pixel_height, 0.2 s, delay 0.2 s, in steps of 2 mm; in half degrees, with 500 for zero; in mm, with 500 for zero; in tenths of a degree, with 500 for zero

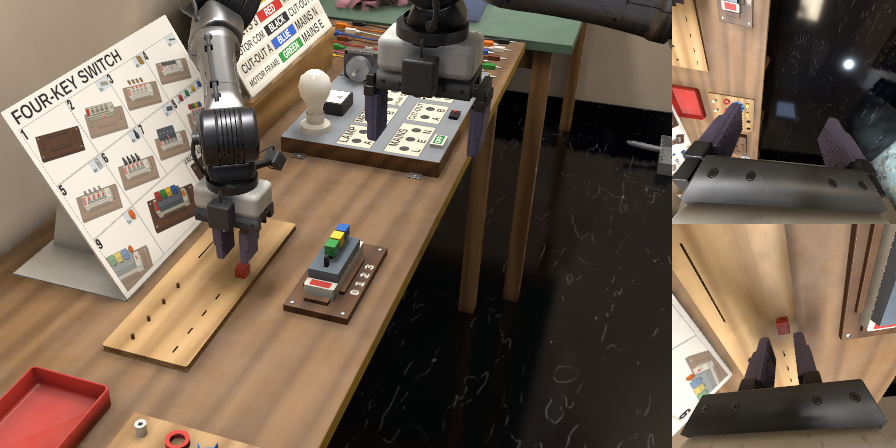R -138 665 1006, 0 100 0, 94 0 -35, 25. L 93 387 803, 0 100 0, 94 0 -34, 94. Base. Camera 1528, 0 53 85, 100 0 0

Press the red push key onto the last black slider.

R237250429500500500500 B500500500
